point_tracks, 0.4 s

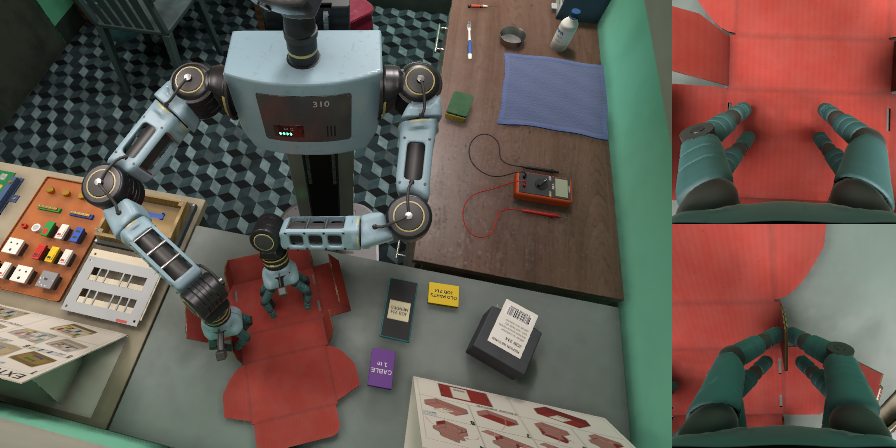R -239 268 979, 6 60 80, -98 20 -8, 0, tips 19 -7 130, 19 8 130, -19 21 131, -19 -21 131. L -116 198 1042, 15 81 56, -97 24 -8, 69, tips 19 43 131, 19 -42 131, -19 -42 131, -19 43 131. Base. Camera 1834, -3 -47 -88
0: (218.2, 316.5, 0.883)
1: (236.8, 337.1, 0.980)
2: (228.2, 339.0, 0.978)
3: (0.019, -0.007, 0.130)
4: (0.019, 0.008, 0.130)
5: (-0.019, 0.021, 0.131)
6: (-0.019, -0.021, 0.131)
10: (277.4, 266.5, 0.975)
11: (270.8, 307.5, 1.039)
12: (305.9, 298.4, 1.046)
13: (0.019, 0.043, 0.131)
14: (0.019, -0.042, 0.131)
15: (-0.019, -0.042, 0.131)
16: (-0.019, 0.043, 0.131)
base: (0.000, 0.000, 0.000)

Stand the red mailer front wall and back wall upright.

0: (216.1, 307.5, 0.885)
1: (235.4, 331.0, 0.979)
2: (226.8, 333.0, 0.977)
3: (0.019, 0.003, 0.126)
4: (0.019, -0.007, 0.123)
5: (-0.019, 0.022, 0.131)
6: (-0.019, -0.021, 0.130)
10: (276.5, 269.1, 0.986)
11: (272.3, 309.3, 1.052)
12: (306.7, 299.8, 1.055)
15: (-0.019, -0.043, 0.131)
16: (-0.019, 0.049, 0.132)
